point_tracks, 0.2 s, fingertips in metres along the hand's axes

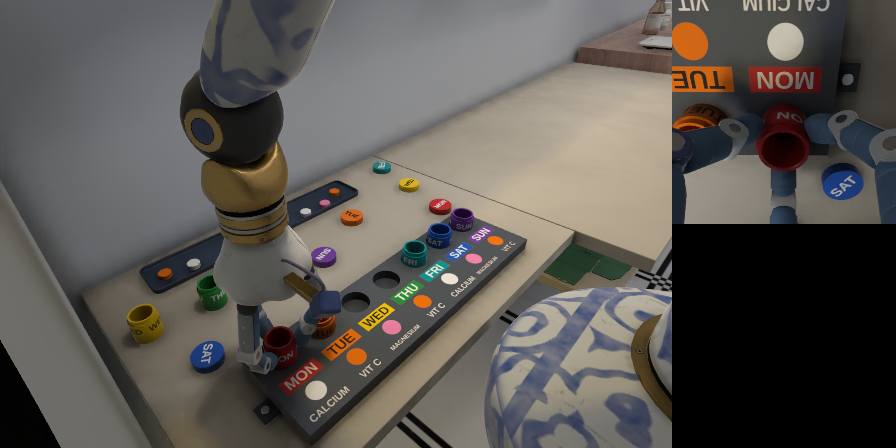R -63 126 447, 5 83 56, -97 17 -16, 29, tips 0 -24 146, 20 12 146, -18 10 146. Base. Camera 395, -5 -83 -56
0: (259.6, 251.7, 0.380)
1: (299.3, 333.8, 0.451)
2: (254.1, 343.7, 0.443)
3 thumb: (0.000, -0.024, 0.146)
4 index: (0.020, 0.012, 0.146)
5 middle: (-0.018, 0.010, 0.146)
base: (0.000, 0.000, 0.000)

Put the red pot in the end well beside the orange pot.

0: (260.8, 257.9, 0.384)
1: (293.5, 339.7, 0.454)
2: (261.6, 346.7, 0.448)
3 thumb: (0.000, -0.021, 0.145)
4 index: (0.016, 0.009, 0.145)
5 middle: (-0.014, 0.008, 0.145)
